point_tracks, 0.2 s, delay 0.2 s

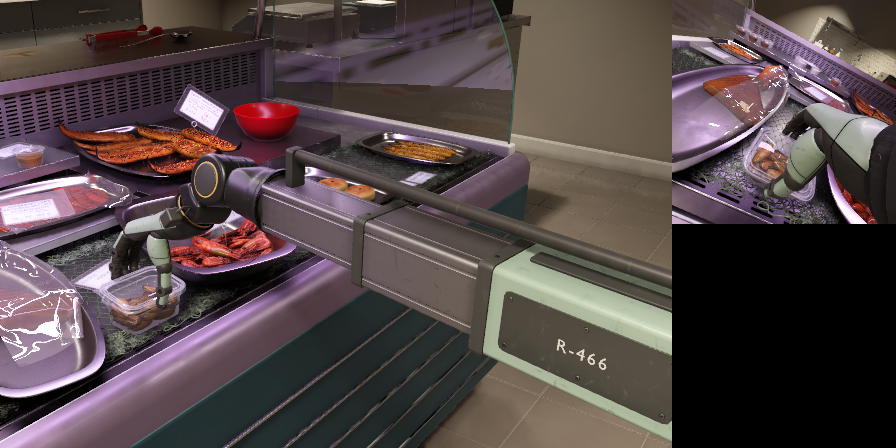R -287 90 1067, -24 92 33, -79 -38 49, 80, tips 15 -1 124, 21 93 125, 4 94 125, -13 94 122. Camera 557, 2 -92 -38
0: (151.7, 208.7, 1.028)
1: (161.8, 298.8, 1.043)
2: (117.3, 270.3, 1.091)
3: (0.015, -0.001, 0.124)
4: (0.021, 0.093, 0.125)
5: (0.004, 0.094, 0.125)
6: (-0.013, 0.094, 0.122)

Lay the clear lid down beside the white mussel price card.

0: (152.3, 191.4, 1.016)
1: (156.9, 280.4, 1.037)
2: (118.8, 255.0, 1.077)
3: (0.015, 0.011, 0.125)
4: (0.021, 0.087, 0.126)
5: (0.004, 0.090, 0.125)
6: (-0.013, 0.092, 0.122)
